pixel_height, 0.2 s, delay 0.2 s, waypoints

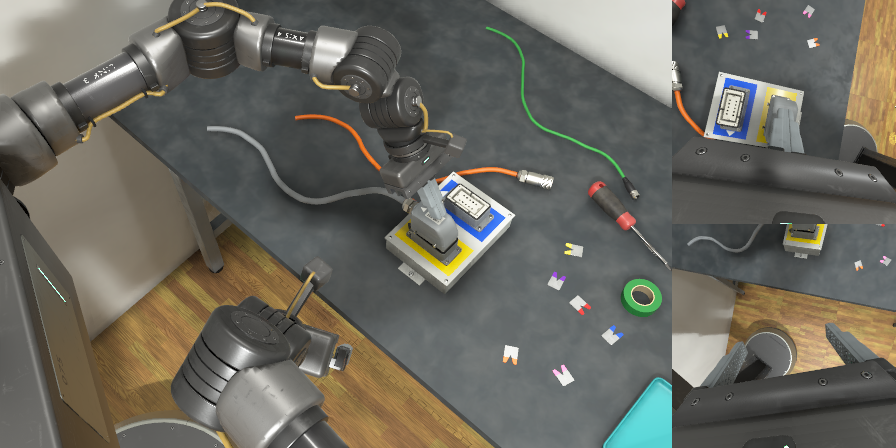R -78 856 357, 8 91 41, 95 6 -31, 110. L 125 1035 649, 36 87 -35, -69 0 -72, 0. Camera 1183, -3 86 52, 100 4 0

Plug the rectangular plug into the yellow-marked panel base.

R296337327 L435212139500500500500
